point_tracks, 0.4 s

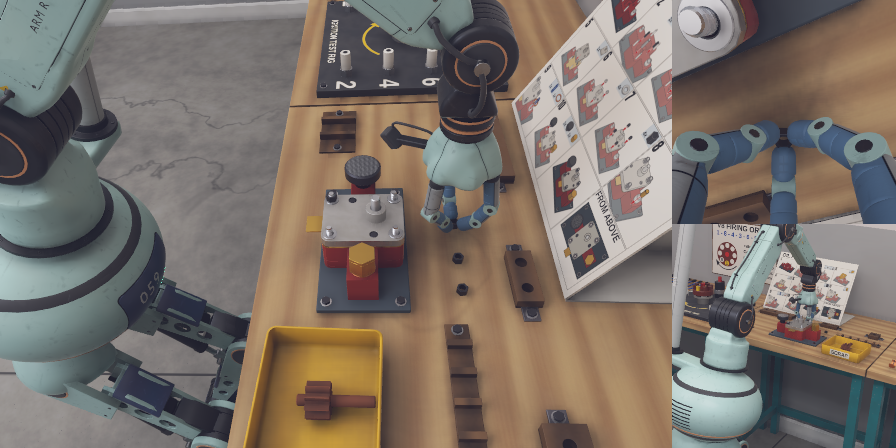R 159 -7 704, 7 69 72, 81 -47 36, 8, tips 0 -12 146, 10 6 146, -11 6 146. Base. Camera 1359, -7 -69 -72
0: (462.2, 147.6, 0.617)
1: (445.3, 222.7, 0.698)
2: (460.6, 213.0, 0.709)
3: (0.000, -0.012, 0.146)
4: (0.010, 0.006, 0.146)
5: (-0.011, 0.006, 0.146)
base: (0.000, 0.000, 0.000)

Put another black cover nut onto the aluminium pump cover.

0: (445.0, 93.6, 0.566)
1: (434.0, 181.2, 0.648)
2: (440.1, 171.5, 0.659)
3: (0.000, -0.006, 0.143)
4: (0.000, 0.000, 0.140)
5: (-0.002, 0.001, 0.141)
